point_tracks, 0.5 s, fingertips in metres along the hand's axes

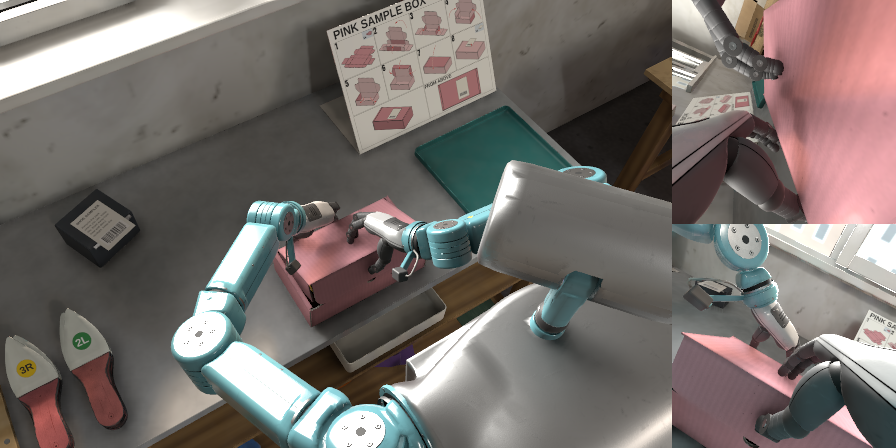R 52 54 1214, -37 52 77, -51 -80 30, 60, tips 16 9 124, 21 80 125, 4 88 125. L -52 13 1311, -17 29 94, -83 48 -29, 79, tips 12 -1 125, 20 -95 126, 5 -95 126. Base. Camera 1931, 0 -57 -82
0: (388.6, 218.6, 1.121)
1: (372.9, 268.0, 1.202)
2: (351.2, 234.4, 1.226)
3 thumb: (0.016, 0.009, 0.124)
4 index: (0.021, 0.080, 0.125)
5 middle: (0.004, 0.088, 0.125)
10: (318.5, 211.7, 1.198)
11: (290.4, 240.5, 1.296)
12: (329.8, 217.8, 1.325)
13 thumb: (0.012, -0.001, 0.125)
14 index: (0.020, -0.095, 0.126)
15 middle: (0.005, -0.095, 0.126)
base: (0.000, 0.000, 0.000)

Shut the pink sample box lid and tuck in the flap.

0: (378.1, 215.6, 1.135)
1: (370.7, 268.2, 1.207)
2: (353.1, 243.4, 1.238)
3 thumb: (0.016, 0.016, 0.124)
4 index: (0.021, 0.079, 0.125)
5 middle: (0.004, 0.081, 0.125)
10: (318.8, 212.8, 1.199)
11: (291.4, 241.2, 1.298)
12: (329.3, 219.5, 1.326)
13 thumb: (0.015, -0.003, 0.125)
14 index: (0.021, -0.093, 0.126)
